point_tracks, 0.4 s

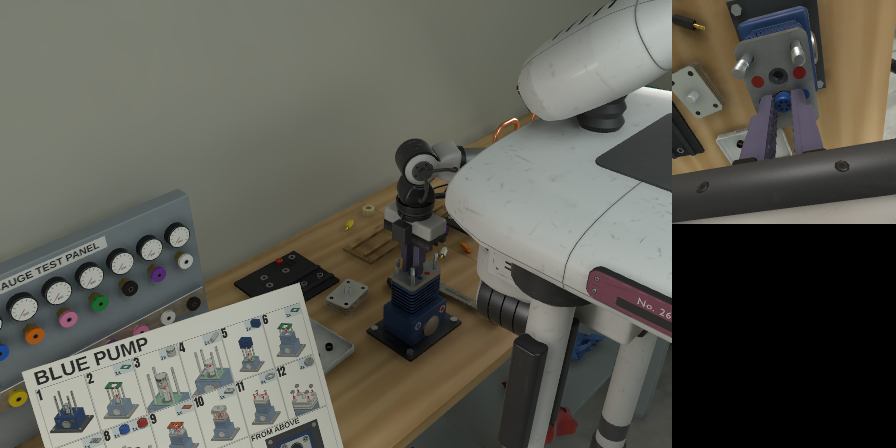R 146 81 1284, 3 84 54, 69 38 -62, 14. Base. Camera 1751, -3 -84 -54
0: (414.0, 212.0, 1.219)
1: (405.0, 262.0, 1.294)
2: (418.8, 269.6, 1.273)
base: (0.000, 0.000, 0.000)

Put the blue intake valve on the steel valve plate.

0: (413.9, 214.2, 1.221)
1: (402.0, 262.3, 1.301)
2: (421.7, 273.2, 1.271)
